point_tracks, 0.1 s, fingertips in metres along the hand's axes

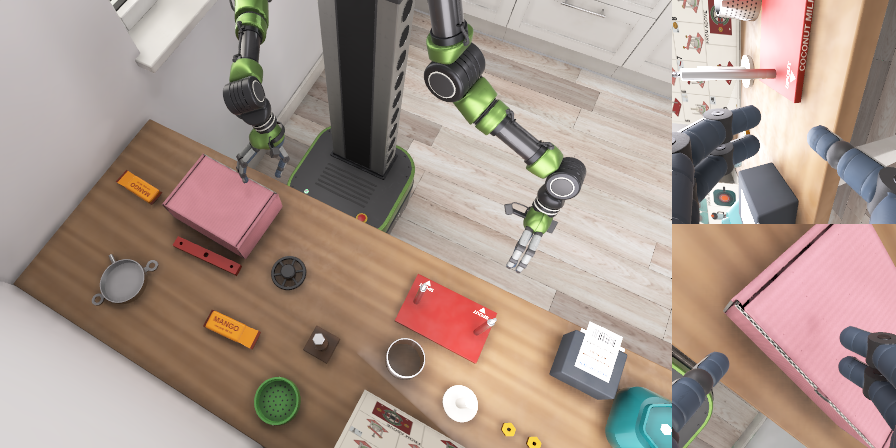R -199 -134 1194, -23 75 62, -87 13 -48, 78, tips 0 -48 146, 12 47 147, -12 47 147. L 440 96 1100, -41 90 16, 28 -4 96, 33, tips 0 25 146, 12 -24 147, -12 -24 147. Base. Camera 1965, -5 -39 -92
0: (266.6, 133.4, 1.119)
1: (277.5, 171.5, 1.217)
2: (242.7, 174.1, 1.170)
3 thumb: (0.000, -0.048, 0.146)
4 index: (0.012, 0.047, 0.147)
5 middle: (-0.012, 0.047, 0.147)
10: (537.4, 218.1, 1.081)
11: (512.8, 260.7, 1.126)
12: (515.1, 263.5, 1.075)
13 thumb: (0.000, 0.025, 0.146)
14 index: (0.012, -0.024, 0.147)
15 middle: (-0.012, -0.024, 0.147)
base: (0.000, 0.000, 0.000)

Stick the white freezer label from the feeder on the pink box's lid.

0: (266.6, 133.5, 1.119)
1: (277.5, 171.5, 1.217)
2: (242.8, 174.1, 1.170)
10: (537.4, 218.2, 1.081)
11: (512.8, 260.7, 1.126)
12: (515.2, 263.5, 1.075)
13 thumb: (0.000, 0.026, 0.146)
14 index: (0.012, -0.025, 0.147)
base: (0.003, 0.051, 0.000)
